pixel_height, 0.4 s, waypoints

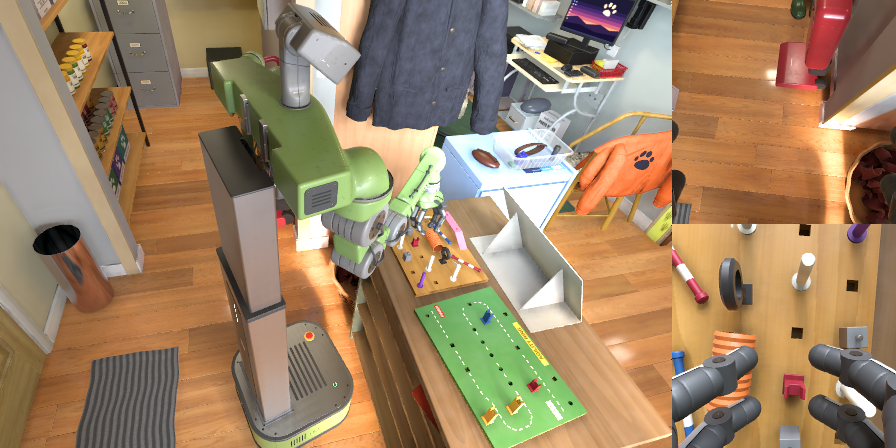R 381 965 976, 10 96 -27, -93 -1 -37, 31, tips 18 -23 146, 18 23 146, -18 24 147, -18 -24 147. L -288 779 1416, -16 87 47, 95 0 32, 126, tips 18 74 147, 18 -74 147, -18 -74 147, -18 74 147. Base. Camera 1093, 4 70 71, 100 -6 0

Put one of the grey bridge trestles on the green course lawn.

R413222088503499501501i500500500m500500500r500500500 L249107314499501500500 B500500500
